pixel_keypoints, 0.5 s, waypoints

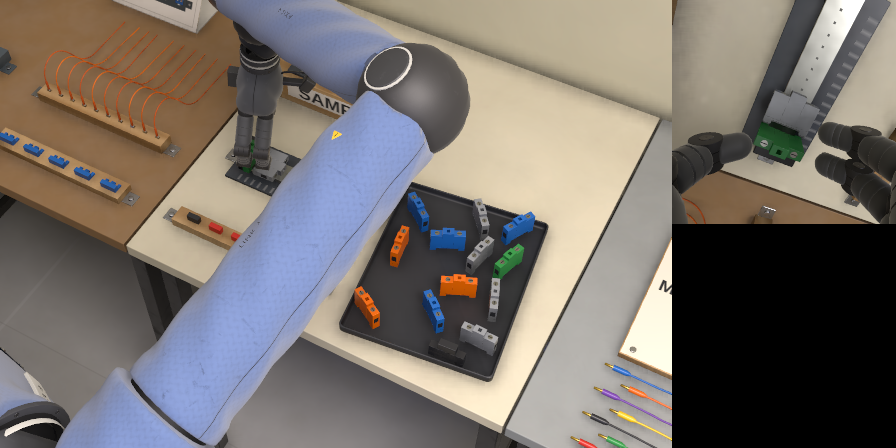R -122 -137 1715, -5 60 80, -15 79 -60, 56, tips 0 -40 167, 15 39 169, -15 40 169. Base. Camera 2181, -2 -60 -80

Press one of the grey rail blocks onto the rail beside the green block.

R470339492452362494427411495t500497500i500502500m500501500 B500500500
